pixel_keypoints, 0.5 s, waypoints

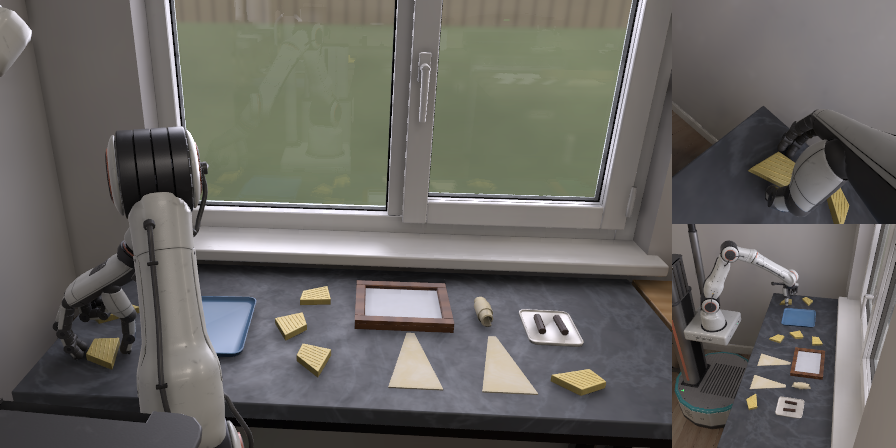R -460 240 1154, -1 92 39, -100 2 -7, 66, tips 21 23 176, 34 110 178, 9 110 178, -14 57 94, -31 56 84. Base. Camera 696, 1 -92 -39

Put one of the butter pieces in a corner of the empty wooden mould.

R258600499284678499249680500t500508500i500490500m500490500r500500500l501500499
